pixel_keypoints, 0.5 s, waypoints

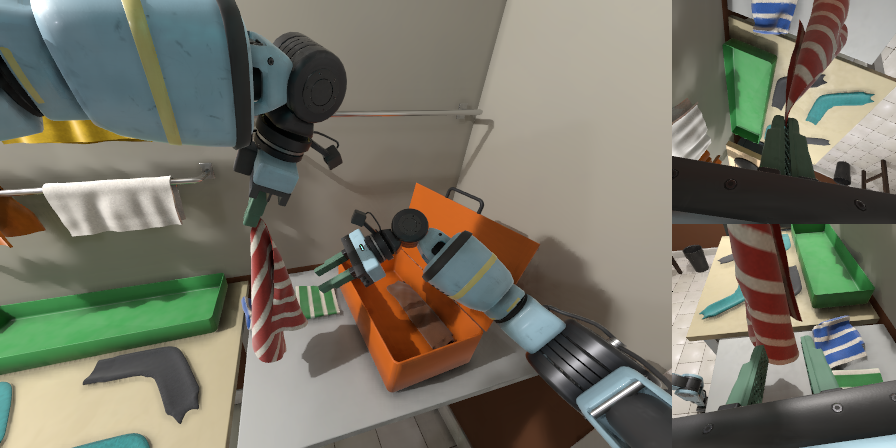R -27 117 480, -85 51 11, -26 -59 76, 35. L -133 -12 354, -48 71 51, 24 67 -71, 2. Base. Head -4 29. Camera 1348, 0 -88 -48

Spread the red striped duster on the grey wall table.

L442388500415495495416480504 B500500500
